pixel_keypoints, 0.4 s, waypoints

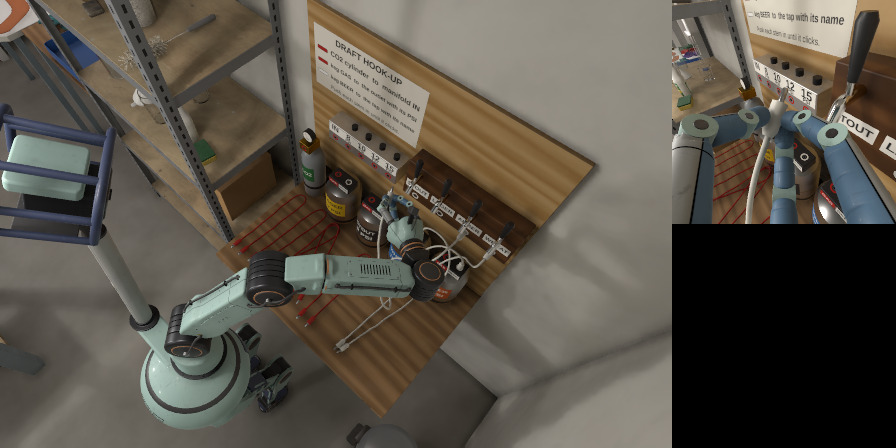R 152 -60 1121, -20 -75 63, 82 22 53, 6, tips 0 -23 145, 6 1 147, -3 2 146. Base. Camera 1444, 0 -49 -87

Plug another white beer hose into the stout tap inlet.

R573530559556470534562484561t500527486i462480462m535480464 B500500500
